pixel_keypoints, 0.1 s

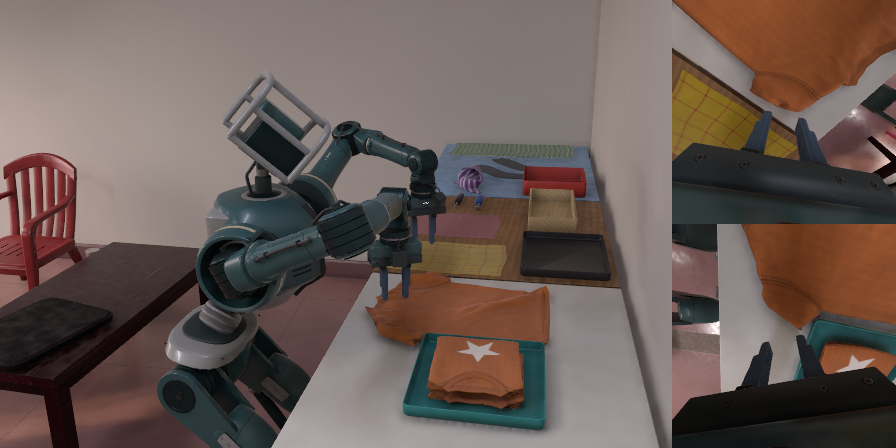R 130 152 1644, 4 95 31, 98 -9 16, 35. L 231 41 1976, 4 95 30, -98 9 -16, 35. Base. Camera 781, -3 -95 -31

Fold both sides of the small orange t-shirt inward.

R557527503547607500569601505 L584459502576527500594522504 B500500500
